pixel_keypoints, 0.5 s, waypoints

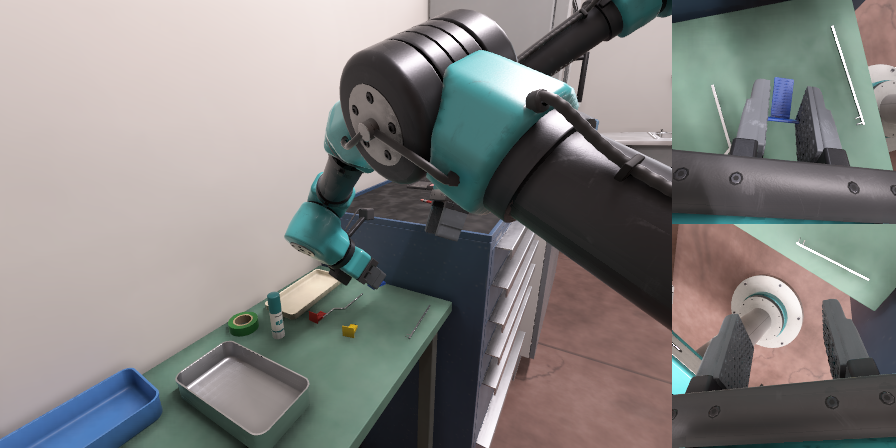R 194 11 615, -27 96 8, -1 -9 100, 57. L 78 112 720, 65 52 55, 51 24 -83, 24. Camera 430, -6 -94 -32

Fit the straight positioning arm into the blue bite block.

R584499521594596584566580528 L484541370528587400522582375
